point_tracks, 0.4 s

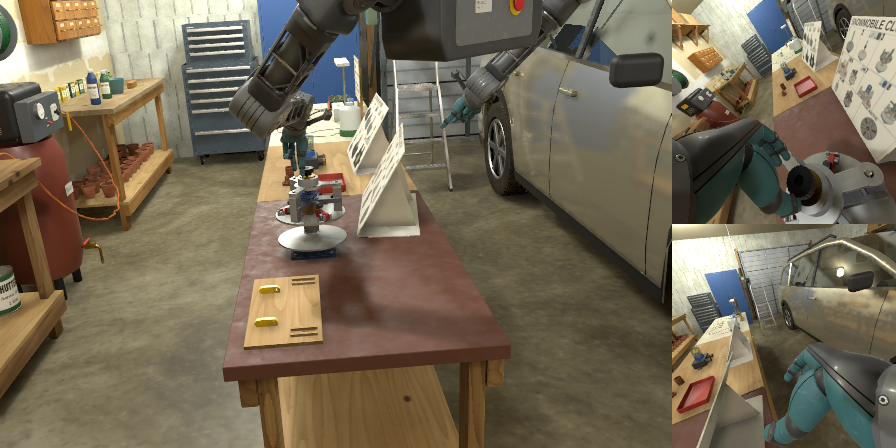R 349 -312 1921, -52 59 62, 55 -32 77, 44, tips 15 6 125, 15 87 126, 7 44 74, -10 41 66. L -103 -158 1775, 6 94 34, 27 31 -91, 48, tips 14 -11 125, 24 -74 125, 6 -74 125, -10 -40 66. Base. Camera 704, -6 -94 -34
0: (474.9, 92.8, 1.847)
1: (444.6, 123.0, 1.896)
2: (453.4, 118.8, 1.946)
3: (0.015, 0.006, 0.125)
4: (0.015, 0.087, 0.126)
5: (0.007, 0.044, 0.074)
6: (-0.010, 0.041, 0.066)
10: (295.1, 125.1, 1.734)
11: (301.4, 170.0, 1.744)
12: (296.1, 164.4, 1.806)
13: (0.014, -0.011, 0.125)
14: (0.024, -0.074, 0.125)
15: (0.006, -0.074, 0.125)
16: (-0.010, -0.040, 0.066)
base: (0.000, 0.000, 0.000)

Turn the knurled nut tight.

0: (474.8, 92.6, 1.847)
1: (444.6, 122.7, 1.897)
2: (453.2, 118.5, 1.947)
6: (-0.010, 0.041, 0.065)
10: (299.8, 126.2, 1.705)
11: (305.7, 171.5, 1.719)
12: (300.9, 166.4, 1.774)
13: (0.014, -0.019, 0.124)
15: (0.006, -0.075, 0.125)
16: (-0.010, -0.040, 0.065)
